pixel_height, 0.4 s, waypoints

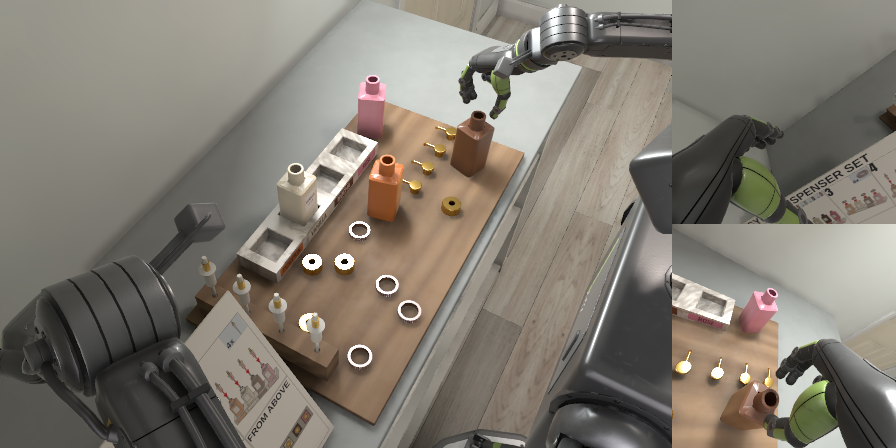R 261 744 875, 0 100 0, -61 0 79, 44, tips 15 17 124, 24 76 125, 6 76 125, -10 40 66, -22 39 60. L -215 508 244, 0 100 0, 86 0 -51, 96, tips 15 12 123, 21 -106 124, 4 -106 125, -13 -107 122, -28 -104 102. Base. Camera 920, -1 78 63, 100 1 0

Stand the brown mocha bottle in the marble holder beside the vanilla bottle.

R479115144500500500493t500505500i500497500m500498500r500500500l500500500 L098367412500500500500t500500500 B500500500
